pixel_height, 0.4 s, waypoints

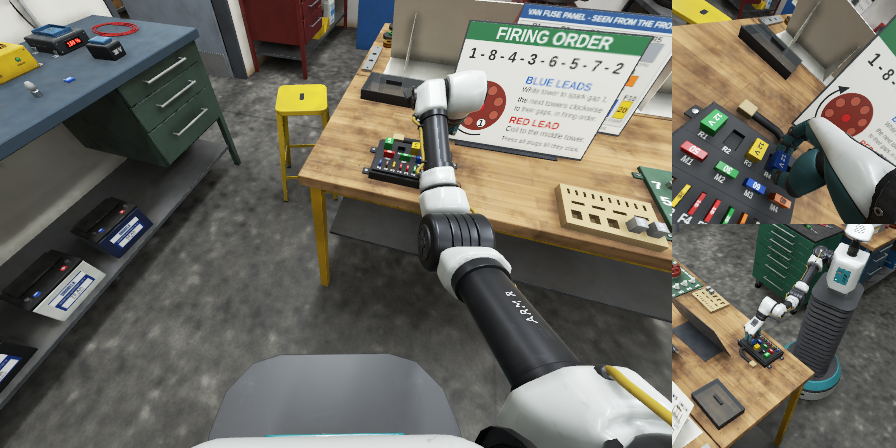R 268 464 608, -1 100 -4, 29 4 96, 22, tips 15 28 124, 24 65 125, 7 65 125, -10 43 56, -22 42 51. Base. Camera 531, 0 81 59, 100 0 0

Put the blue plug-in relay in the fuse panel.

R430146063500500500485t503528490i499488496m499486495r501499501l500500500 B500500500
